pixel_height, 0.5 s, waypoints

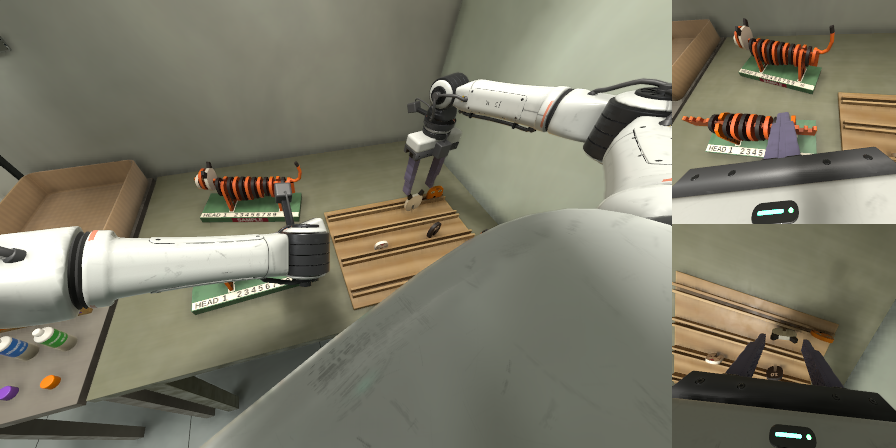R 237 478 556, 0 100 0, 91 0 41, 68. L -130 448 345, -35 70 63, 87 0 49, 0. Base. Head -38 49. Camera 588, 0 76 65, 100 0 0

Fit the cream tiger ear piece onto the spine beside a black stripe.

R414197064 L277239135499500500500 B500500500
